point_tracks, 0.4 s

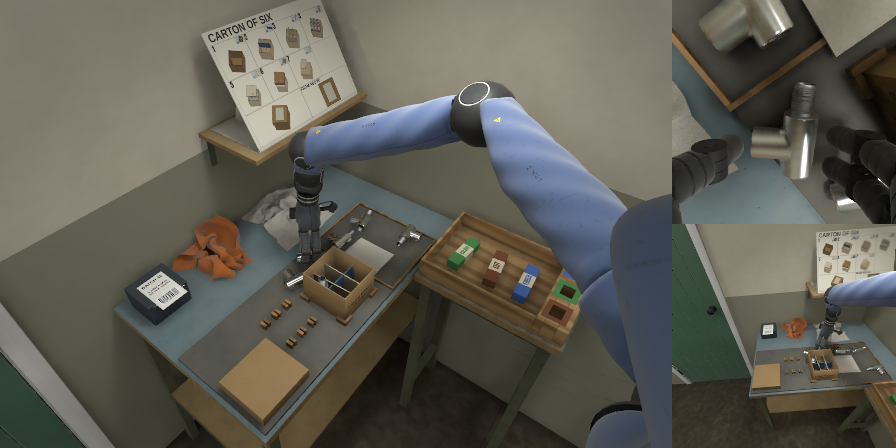R -88 72 1331, -7 77 63, 24 63 -74, 70, tips 0 -47 176, 15 46 178, -15 46 178. Base. Camera 988, 0 -75 -67
0: (306.3, 215.8, 1.255)
1: (302.4, 237.5, 1.364)
2: (308.1, 258.0, 1.297)
3: (0.000, -0.047, 0.176)
4: (0.015, 0.046, 0.178)
5: (-0.015, 0.046, 0.178)
base: (0.000, 0.000, 0.000)

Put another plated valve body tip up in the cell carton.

0: (306.9, 220.1, 1.265)
1: (302.9, 241.2, 1.375)
2: (308.6, 261.9, 1.307)
5: (-0.015, 0.047, 0.178)
